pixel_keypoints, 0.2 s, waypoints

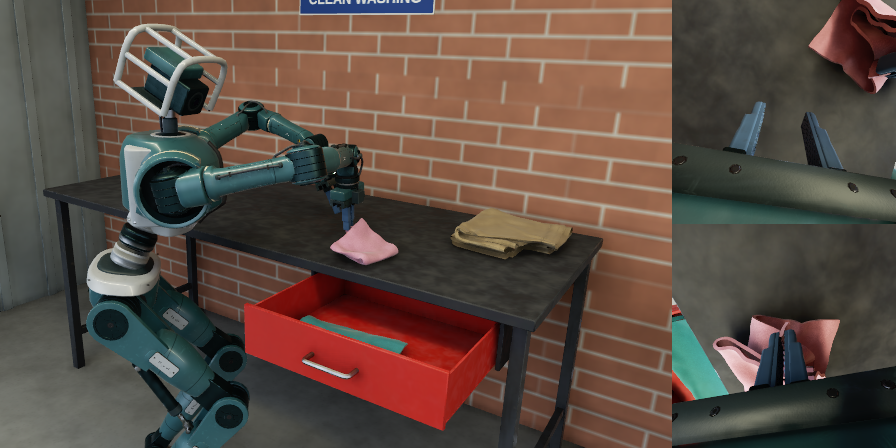R 36 4 1713, 3 92 38, 55 -34 76, 4. L 15 -51 1847, 37 93 5, -48 23 -84, 42. Base. Camera 1377, 3 -96 -29

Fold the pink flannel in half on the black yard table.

R507439491508499495512495491 L492422499501478499510472499 B500500500
